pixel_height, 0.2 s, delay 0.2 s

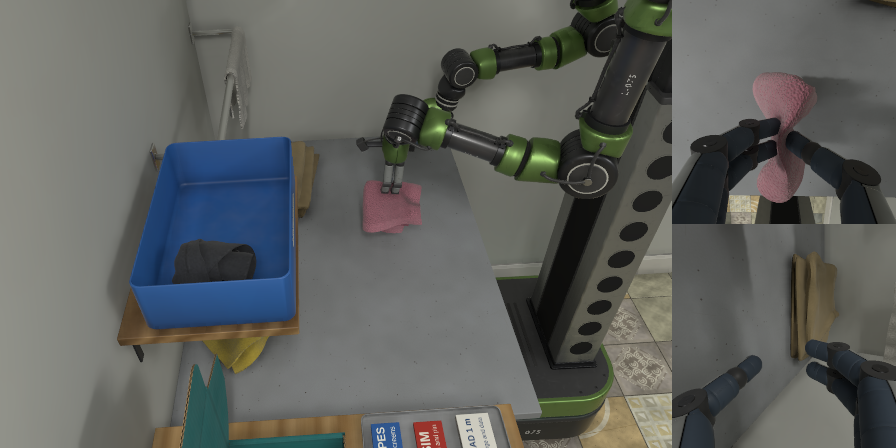R 133 859 1243, -82 58 -4, -58 -82 -2, 40, tips 0 -29 146, 12 28 146, -12 28 147. L 95 831 1012, -9 100 0, 0 0 100, 3, tips 0 9 143, 12 -11 145, -12 -11 145. Base. Camera 1001, -2 68 73, 100 3 0

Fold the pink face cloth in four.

R396136142500500500501t500500500i500500500m500500500 L383172205500499505497t500482491i500515494m500514494 B500500500
